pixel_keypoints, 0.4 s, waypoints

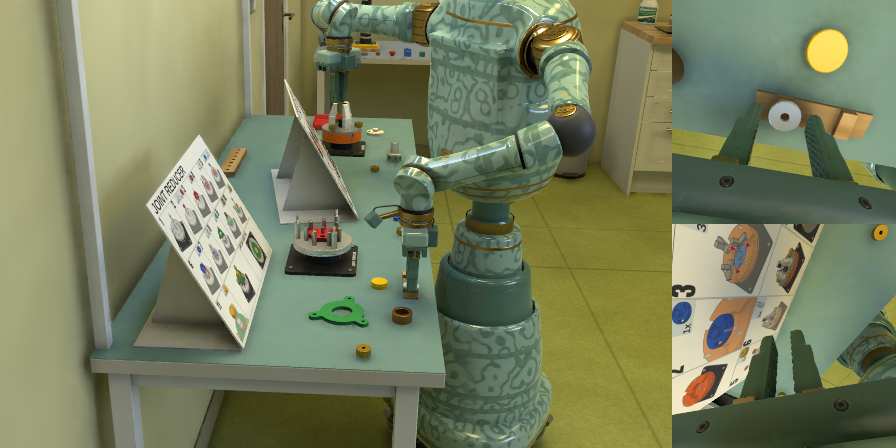R 6 -324 2023, -1 92 38, 74 -25 62, 15. L 150 109 1571, -2 92 38, 6 -38 92, 43. Base. Camera 1538, 2 -93 -37

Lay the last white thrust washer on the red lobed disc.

R502240500 L577500501574573501574594502 B500500500
